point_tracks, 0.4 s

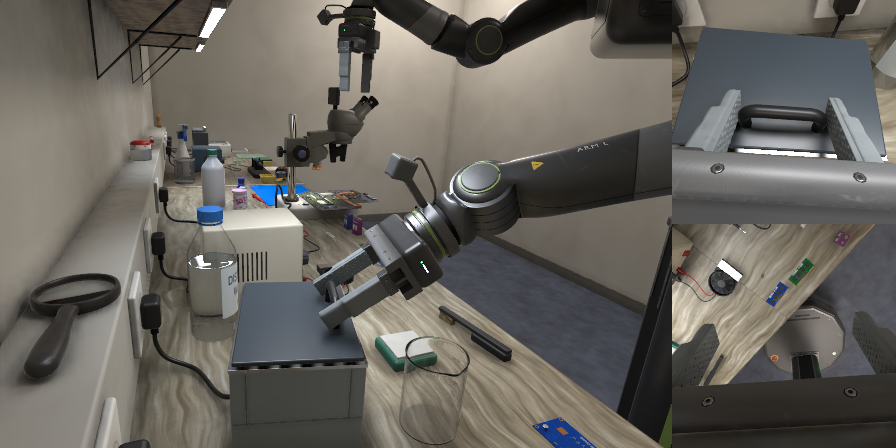R 44 -305 929, -4 96 29, 42 -25 87, 110. L -8 85 477, -84 55 5, -13 -29 95, 68. Camera 1124, 4 -96 -29
0: (357.7, 26.3, 0.894)
1: (342.8, 84.2, 0.873)
2: (365.2, 86.5, 0.986)
10: (417.3, 240.1, 0.471)
11: (324.0, 280.9, 0.519)
12: (332.9, 316.8, 0.435)

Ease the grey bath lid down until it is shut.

0: (357.7, 26.4, 0.894)
1: (342.7, 84.2, 0.873)
2: (365.1, 86.6, 0.986)
10: (417.7, 240.1, 0.472)
11: (324.1, 278.9, 0.527)
12: (335.6, 321.8, 0.428)
